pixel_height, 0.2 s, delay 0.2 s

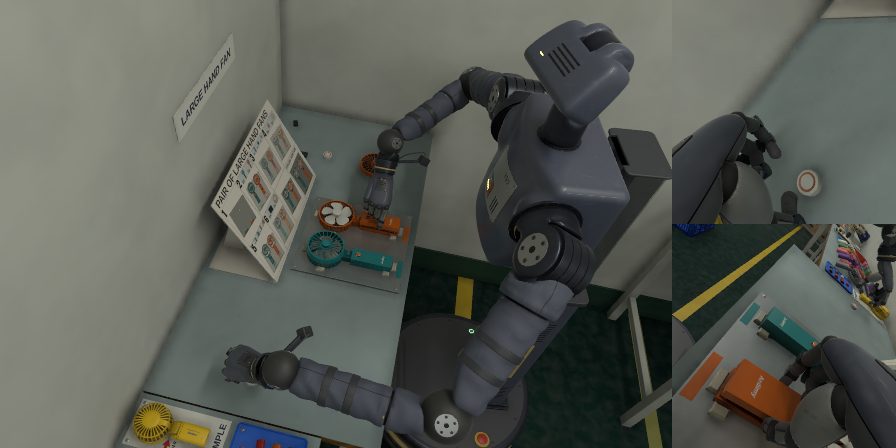R 193 1121 968, -2 100 -9, -22 -9 -97, 20, tips 15 23 124, 16 71 126, 6 45 63, -10 43 56, -22 41 51. L -131 1122 494, -3 100 2, 82 3 -57, 23, tips 17 -20 106, 16 -73 108, 6 -44 74, -10 -40 66, -22 -39 60. Base. Camera 1169, 4 76 64, 100 -6 0

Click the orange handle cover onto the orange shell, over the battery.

R380220040500503500485t502525493i503475493m500500500r500499500l500500500 L248373047500500500501t500500500i500500500m500500500r500500500l500500500 B500500500
